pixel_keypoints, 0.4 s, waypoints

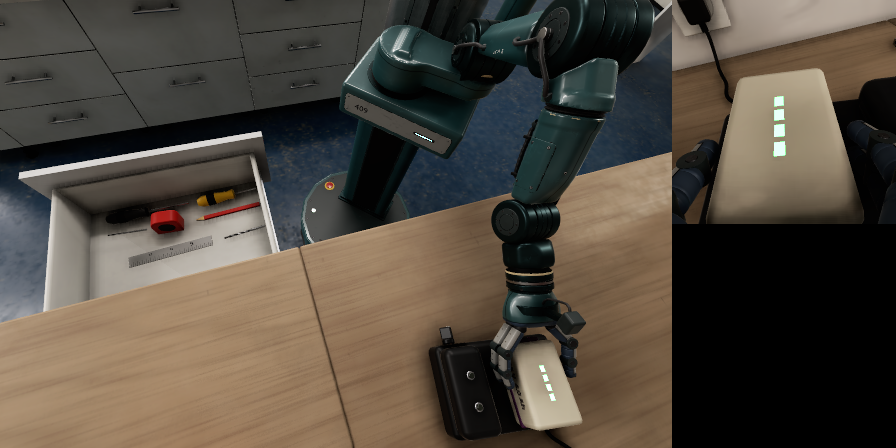R 296 220 447, 9 100 2, -100 9 -4, 83, tips 0 -50 122, 10 47 123, -10 48 123. Camera 758, 9 -42 -90

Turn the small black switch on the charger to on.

R693588486735703488664715489t500500500i500501500m500501500
